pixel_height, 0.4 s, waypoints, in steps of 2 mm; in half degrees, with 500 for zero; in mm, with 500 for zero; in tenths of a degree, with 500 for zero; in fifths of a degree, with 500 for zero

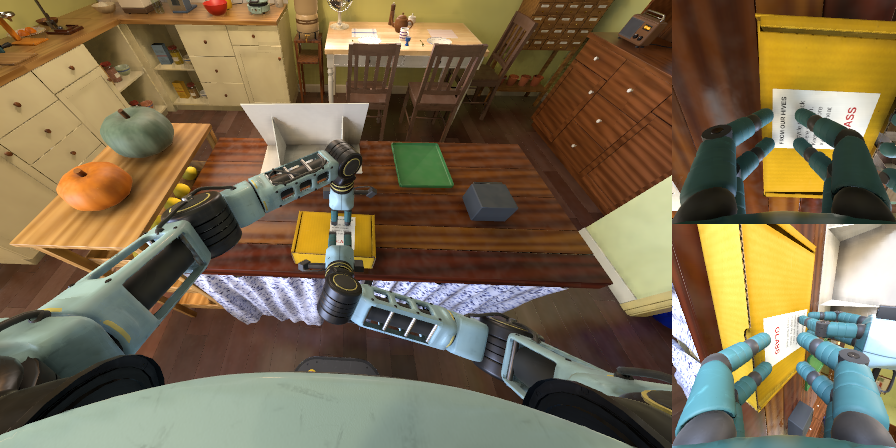R 10 529 299, 2 59 81, 1 -81 59, 26, tips 19 -21 131, 19 21 131, -19 22 131, -19 -22 131. L 15 550 409, 0 100 1, -3 1 -100, 21, tips 19 19 131, 19 -19 131, -19 -18 131, -19 19 131. Base. Head 3 55. Camera 1540, 0 82 57, 100 0 0

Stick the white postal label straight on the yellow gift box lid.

R355244519500500500514t500494500i500506500m500506500r500494500 L340217493499500500505t500500500i500495502m500495502r500500500 B500501500 E499500
